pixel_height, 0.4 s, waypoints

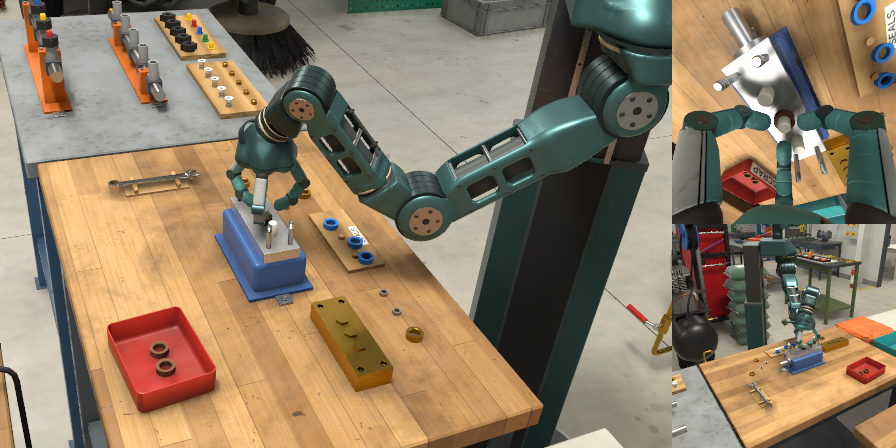R -55 704 1080, 0 100 0, 82 0 -57, 34, tips 0 -25 136, 22 13 136, -22 13 136. Base. Camera 807, 5 55 83, 100 -9 0

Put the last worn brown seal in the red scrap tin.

R262221083500500500501t500500500i500500500m500500500
